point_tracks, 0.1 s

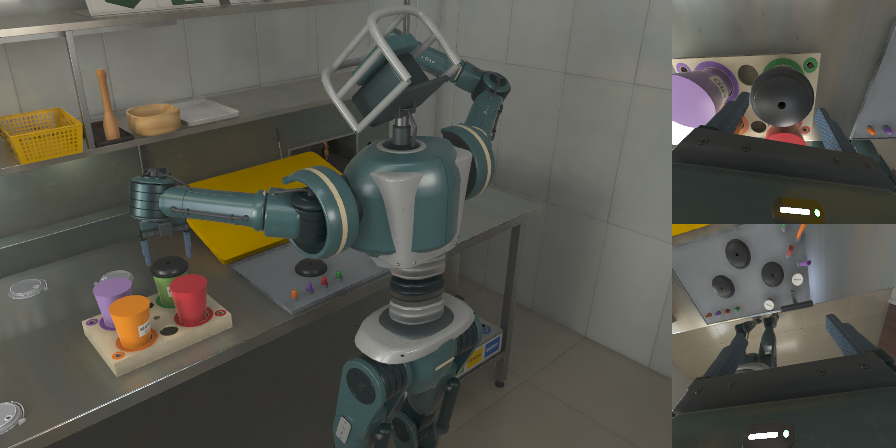R 158 -312 1738, 2 90 43, 77 -29 57, 110. L -432 83 1559, 2 90 43, 91 -19 36, 92. Base. Camera 902, -2 -90 -43
0: (390.8, 72.5, 1.687)
1: (373.4, 118.9, 1.701)
2: (405.7, 110.5, 1.775)
10: (160.8, 212.8, 1.508)
11: (189.2, 250.7, 1.579)
12: (145.4, 259.7, 1.539)
base: (0.000, 0.000, 0.000)

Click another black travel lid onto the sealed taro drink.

0: (390.9, 72.6, 1.687)
1: (373.5, 119.0, 1.701)
2: (405.8, 110.6, 1.775)
10: (167.4, 206.2, 1.510)
11: (195.4, 244.3, 1.581)
12: (151.8, 253.2, 1.541)
